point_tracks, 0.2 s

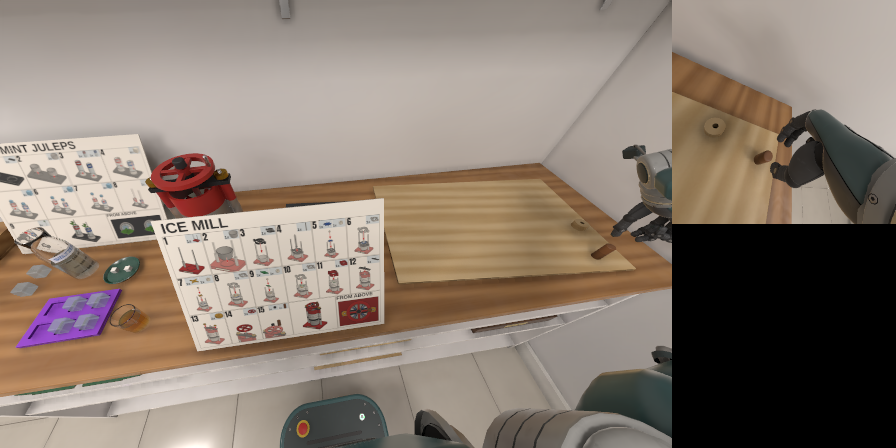R 737 24 563, 0 66 75, 99 13 -11, 33, tips 15 23 124, 23 71 126, 7 70 126, -10 40 66, -21 39 60. Base. Head -9 49. Camera 556, 0 -66 -75
0: (684.1, 196.9, 0.473)
1: (616.5, 231.3, 0.566)
2: (640.3, 234.1, 0.560)
3: (0.015, 0.023, 0.124)
4: (0.023, 0.071, 0.126)
5: (0.007, 0.070, 0.126)
6: (-0.010, 0.040, 0.066)
7: (-0.021, 0.039, 0.060)
base: (0.000, 0.000, 0.000)
head: (-0.150, 0.849)

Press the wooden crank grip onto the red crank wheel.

0: (674.6, 204.6, 0.489)
1: (610.5, 236.8, 0.582)
2: (633.9, 239.6, 0.576)
7: (-0.021, 0.039, 0.059)
